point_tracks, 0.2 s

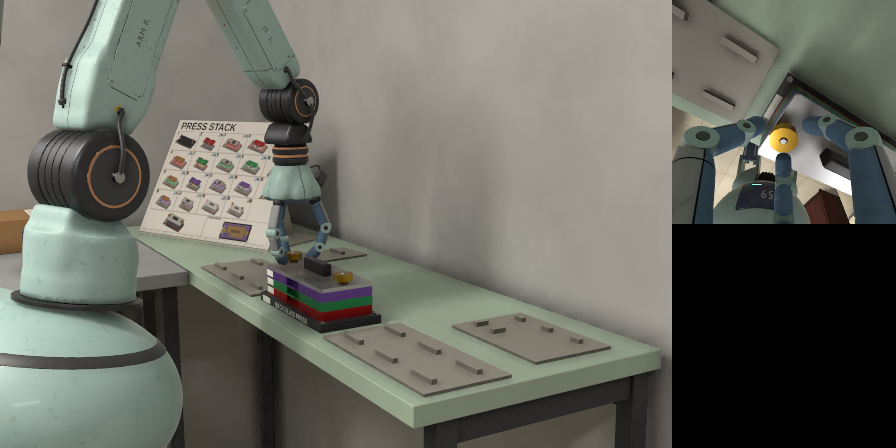R -72 48 1426, 2 99 17, 49 14 -86, 43, tips 0 -29 146, 25 15 146, -26 14 146. Base. Camera 374, -2 -98 -17
0: (290.3, 180.3, 1.405)
1: (284.0, 248.4, 1.453)
2: (300.8, 254.8, 1.399)
3: (0.000, -0.029, 0.146)
4: (0.025, 0.015, 0.146)
5: (-0.026, 0.014, 0.146)
base: (0.000, 0.000, 0.000)

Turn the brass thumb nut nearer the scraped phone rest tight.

0: (290.7, 180.3, 1.406)
1: (277.5, 249.7, 1.443)
2: (307.6, 253.5, 1.408)
